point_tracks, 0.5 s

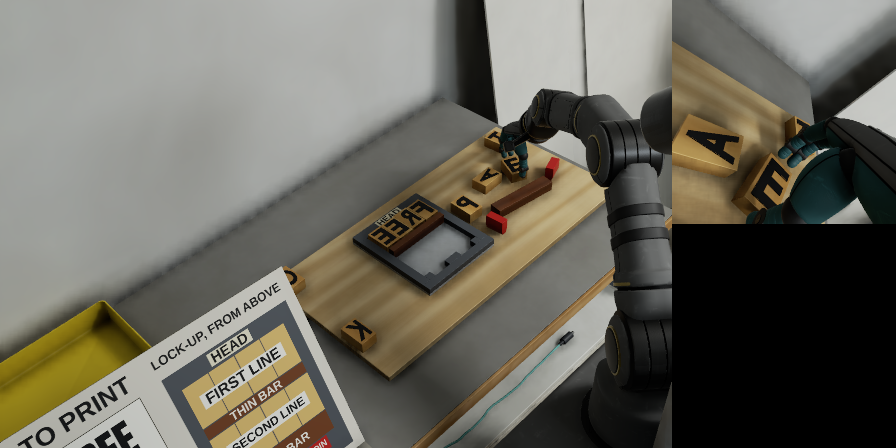R 346 -121 1642, 9 74 67, -29 -62 73, 56, tips 13 5 104, 18 73 105, 3 74 105. Base. Camera 1082, -9 -74 -67
0: (516.4, 109.9, 1.562)
1: (521.9, 172.3, 1.614)
2: (504.6, 150.0, 1.670)
3: (0.013, 0.005, 0.104)
4: (0.018, 0.073, 0.105)
5: (0.003, 0.074, 0.105)
base: (0.000, 0.000, 0.000)

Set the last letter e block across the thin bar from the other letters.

0: (516.1, 112.2, 1.565)
1: (518.8, 170.7, 1.627)
2: (507.1, 155.6, 1.664)
3: (0.014, 0.020, 0.104)
4: (0.017, 0.062, 0.105)
5: (0.003, 0.066, 0.105)
